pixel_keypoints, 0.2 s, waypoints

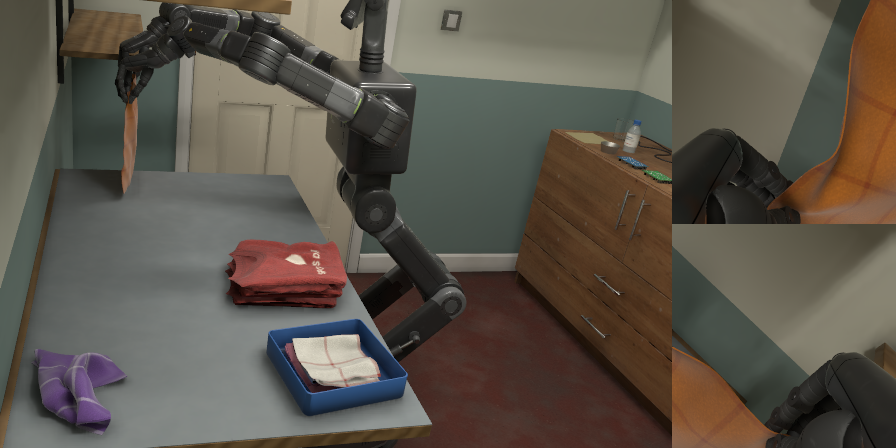R -586 -420 2032, -21 93 31, -86 -2 -52, 0, tips 14 42 125, 23 51 126, 3 49 126, -12 47 121, -23 49 109. L -535 -326 1836, -29 96 6, 95 30 -11, 0, tips 14 -45 124, 23 -54 127, 4 -52 126, -12 -47 121, -27 -49 109. Base. Camera 784, 13 -91 -40

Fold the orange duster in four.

R301218501302281501292279499t503523491i497487494m501493496r500500500l495501500 L308246497t503480491i497515494m501507496r500500500l500500500 B500500500
